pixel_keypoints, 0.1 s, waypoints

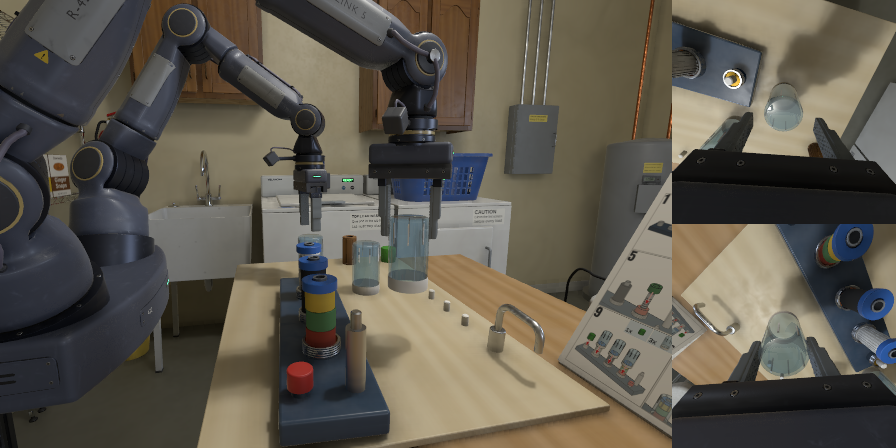R 106 7 510, 1 98 17, -94 -5 33, 57. L -59 -3 800, 0 99 17, -36 -15 92, 78. Base. Camera 280, 0 -99 -17

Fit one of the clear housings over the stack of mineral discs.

R550332434570465494525470380 L472418500 B500500500
